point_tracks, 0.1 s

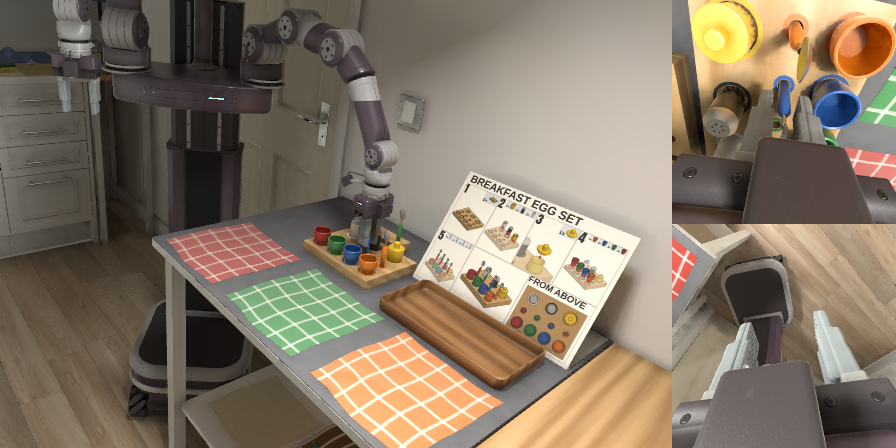R -607 -278 1300, -11 90 42, -99 -7 -10, 55. L 80 39 1377, -12 90 42, -75 19 -63, 22. Base. Camera 1474, 11 -90 -42
0: (75.4, 54.2, 1.250)
1: (96.4, 107.6, 1.304)
2: (63.6, 104.7, 1.297)
10: (373.8, 194.5, 1.327)
11: (360.7, 240.1, 1.364)
12: (372.7, 236.6, 1.390)
base: (0.000, 0.000, 0.000)

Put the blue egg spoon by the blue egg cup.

10: (374.2, 194.4, 1.326)
11: (361.2, 240.1, 1.363)
12: (373.0, 236.6, 1.389)
